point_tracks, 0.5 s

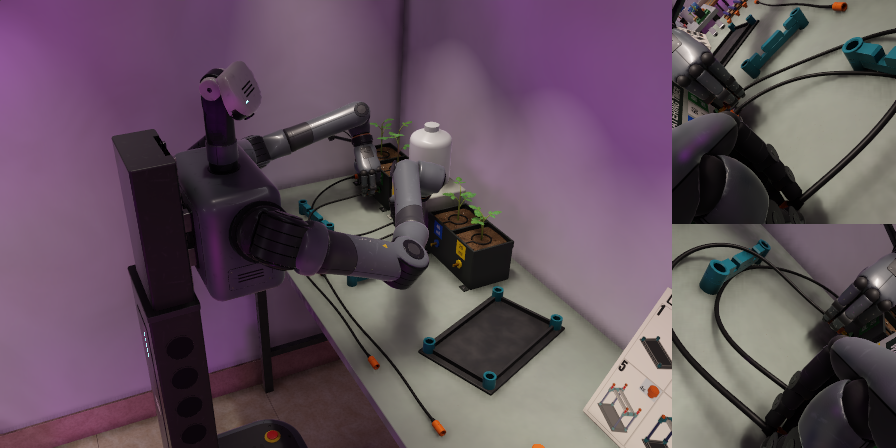R 183 7 1951, 7 85 52, -49 -43 76, 6, tips 17 30 124, 24 52 125, 6 54 126, -14 43 57. L 90 -102 2138, 6 85 53, -30 -49 82, 7, tips 16 -33 124, 24 -55 125, 6 -57 125, -14 -43 56. Base. Camera 1060, -1 -86 -51
0: (400.2, 187.5, 1.888)
1: (403.8, 227.5, 1.941)
2: (398.5, 223.4, 1.961)
3: (0.017, 0.030, 0.124)
4: (0.024, 0.052, 0.125)
5: (0.006, 0.054, 0.126)
6: (-0.014, 0.043, 0.057)
10: (362.9, 153.8, 2.074)
11: (363.1, 187.3, 2.149)
12: (366.1, 191.3, 2.127)
13: (0.016, -0.033, 0.124)
14: (0.024, -0.055, 0.125)
15: (0.006, -0.057, 0.125)
16: (-0.014, -0.043, 0.056)
base: (0.000, 0.000, 0.000)

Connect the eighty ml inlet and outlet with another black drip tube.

0: (403.0, 187.3, 1.889)
1: (408.6, 225.9, 1.947)
2: (404.2, 222.9, 1.962)
3: (0.021, 0.063, 0.110)
4: (0.023, 0.034, 0.117)
5: (0.006, 0.035, 0.115)
6: (-0.013, 0.043, 0.057)
10: (364.8, 153.4, 2.076)
11: (367.4, 186.7, 2.151)
12: (369.3, 189.8, 2.134)
13: (0.021, -0.066, 0.109)
14: (0.023, -0.040, 0.118)
15: (0.006, -0.040, 0.117)
16: (-0.013, -0.043, 0.056)
base: (0.000, 0.000, 0.001)
